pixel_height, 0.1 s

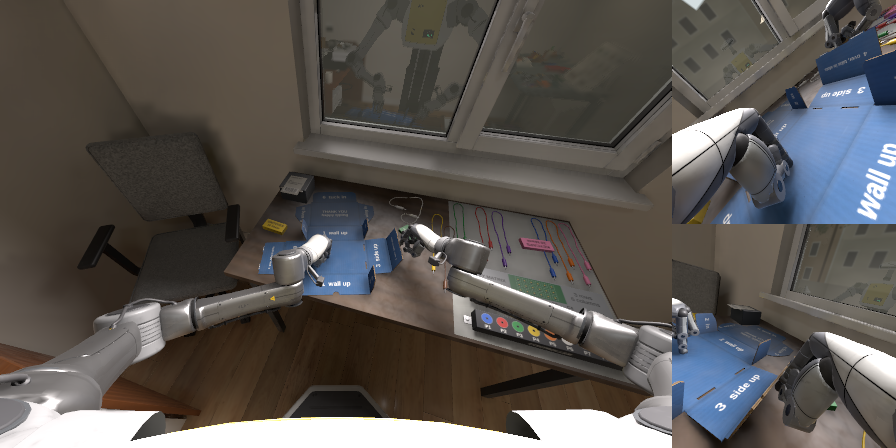R 218 644 465, -44 88 18, -21 -30 93, 0, tips 22 48 87, 19 52 135, 7 47 81, -11 43 72. L -33 691 456, 14 95 27, -45 30 -84, 0, tips 23 -48 87, 19 -51 134, 7 -47 81, -11 -44 71. Base. Head 0 49. Camera 706, 0 75 66, 100 0 0

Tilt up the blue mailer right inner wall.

R395243076502492492500t500500500i500501501m500500500r500500500 L326256009499500500500t500500500i499495502m500500501r500500500 B500500500 E500500
